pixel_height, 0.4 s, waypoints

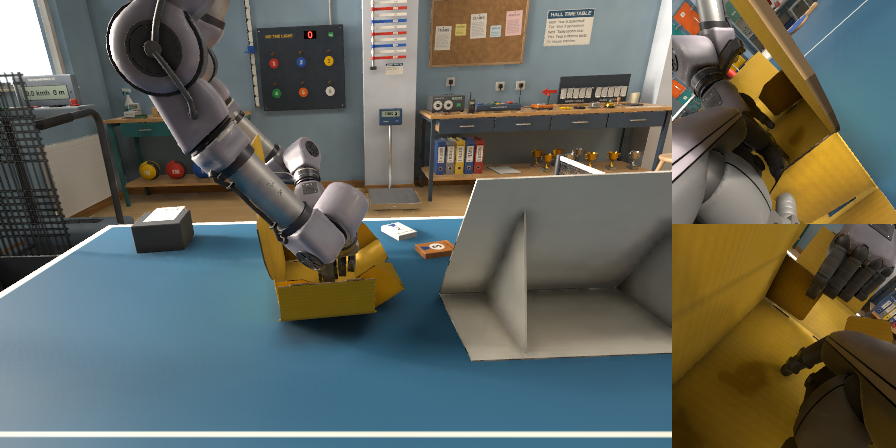R -28 388 681, -1 100 1, -10 -1 100, 72, tips 15 -13 122, 26 104 125, 5 43 74, -11 40 66, -27 38 59. L -72 351 834, 12 97 -19, -9 20 98, 0, tips 17 -35 109, 21 -49 109, 5 -44 63, -12 -43 56, -28 -39 52. Base. Camera 401, -1 35 94, 100 4 0

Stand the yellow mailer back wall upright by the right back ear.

R328294003499499499485t501505501i499487503m500500499r500500499l500499500 L312243045499501499501t500489495i499510495m500500500r500500500l500501501 B500500500
